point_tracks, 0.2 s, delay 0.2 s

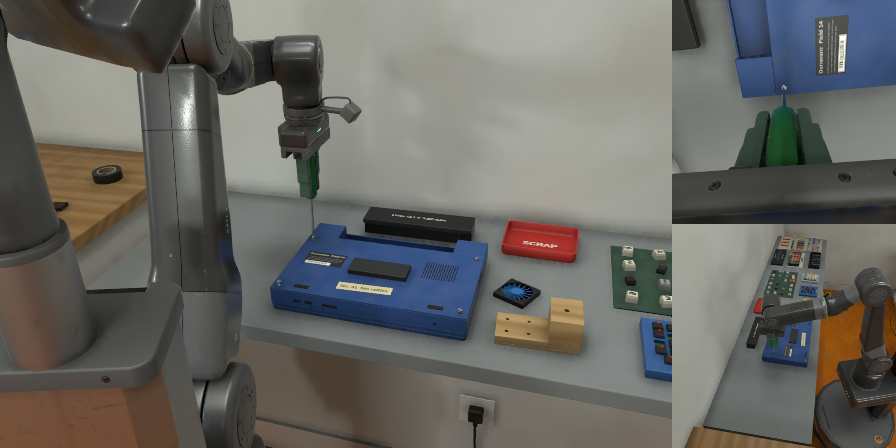R -46 -66 1125, 5 88 46, -34 45 -83, 24. Base. Camera 1438, -5 -88 -47
0: (303.8, 120.3, 1.069)
1: (313.2, 180.5, 1.143)
2: (304.0, 190.6, 1.106)
base: (0.000, 0.000, 0.000)

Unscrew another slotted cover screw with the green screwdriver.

0: (302.8, 121.1, 1.066)
1: (307.6, 183.6, 1.132)
2: (309.1, 188.3, 1.114)
